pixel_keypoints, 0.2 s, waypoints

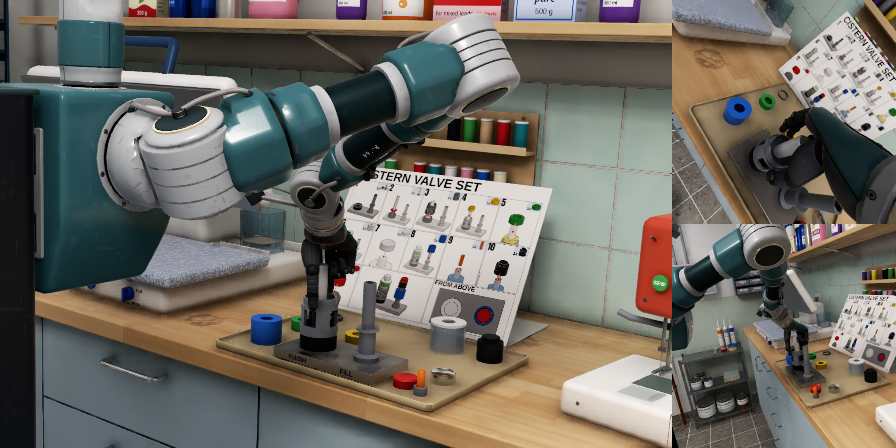R -28 113 1448, -3 98 17, 17 -16 97, 63, tips 15 8 124, 24 86 126, 6 85 125, -10 40 66, -21 39 60. Base. Camera 469, 4 -98 -17

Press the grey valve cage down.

R484493500486615499477595501t500500500i500500500m500500500r500501500l500500500 B500500500
